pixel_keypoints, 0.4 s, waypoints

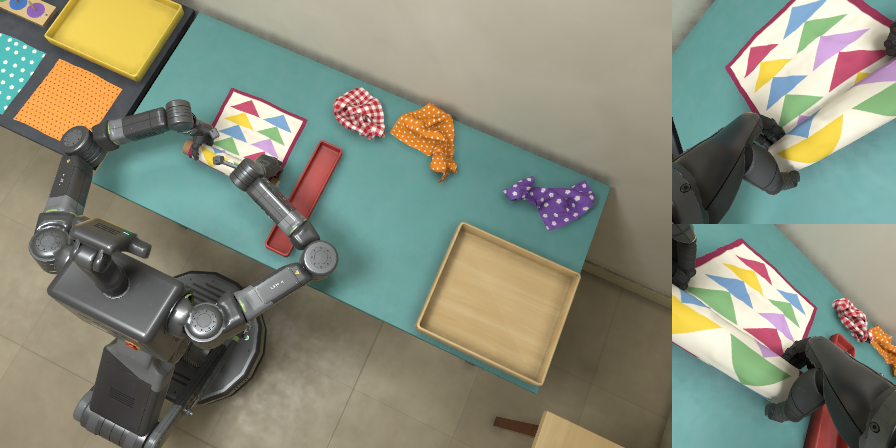R -228 -141 1695, -8 43 90, 41 -81 42, 71, tips 15 3 124, 21 90 126, 4 90 125, -13 91 122, -27 93 108. L -424 -230 1722, -21 67 71, -37 62 -69, 49, tips 15 -16 124, 21 -80 125, 4 -80 125, -13 -80 121, -27 -77 109. Base. Camera 1626, 1 -28 -96

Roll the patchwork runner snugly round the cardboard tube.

R421411495418452504433411496t500500500i500500500m500500500r500500500l500500500 L367345500361397503371384497t501487498i500506499m500503499r500502500l500500500 B500500500
